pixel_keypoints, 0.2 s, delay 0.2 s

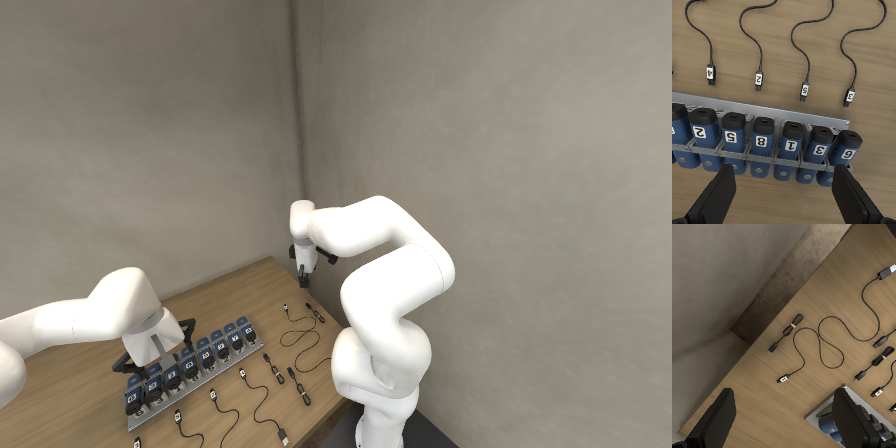R -101 186 807, 0 88 47, -15 46 -87, 89. L -443 354 590, 0 88 47, -65 36 -67, 89. Camera 735, 0 -88 -47

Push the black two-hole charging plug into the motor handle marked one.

R457547527455577500466595554 L253701368248781367307716395
